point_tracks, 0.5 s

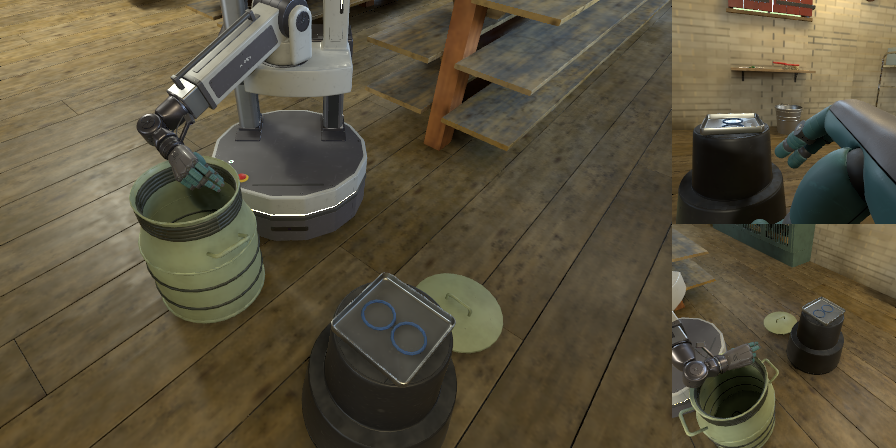R -307 -110 1044, 72 58 38, 22 33 -92, 57, tips 15 11 122, 24 83 123, 7 83 123, -9 31 78, -18 32 70. Camera 1181, 3 -70 -71
0: (176.7, 151.2, 0.998)
1: (217.7, 177.5, 1.079)
2: (216.2, 184.4, 1.008)
3: (0.015, 0.011, 0.122)
4: (0.024, 0.083, 0.123)
5: (0.007, 0.083, 0.123)
6: (-0.009, 0.031, 0.078)
7: (-0.018, 0.032, 0.070)

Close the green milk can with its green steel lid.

0: (219.4, 160.4, 0.958)
1: (255.2, 191.7, 1.036)
2: (262.2, 191.9, 0.970)
3: (0.015, 0.015, 0.122)
4: (0.024, 0.081, 0.123)
5: (0.007, 0.079, 0.123)
6: (-0.009, 0.031, 0.077)
7: (-0.018, 0.033, 0.071)
